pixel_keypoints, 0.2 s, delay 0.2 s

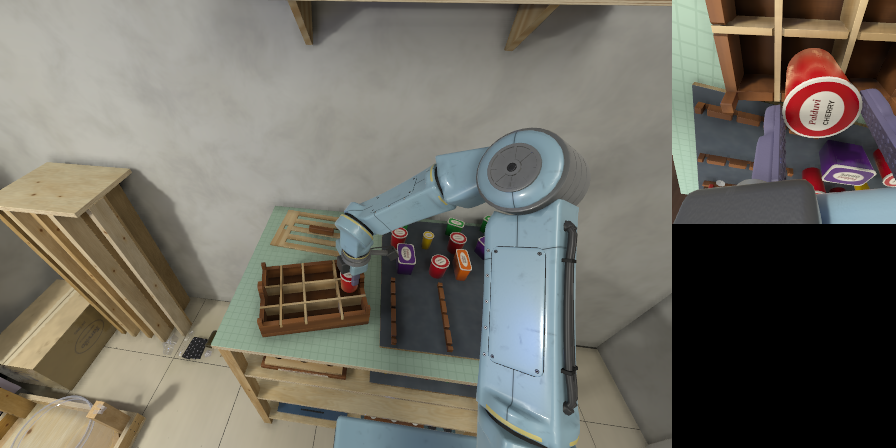R 47 144 744, -1 74 68, -38 -63 68, 52. Camera 739, 0 -73 -68

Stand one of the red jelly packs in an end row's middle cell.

R518551537522608538511581529
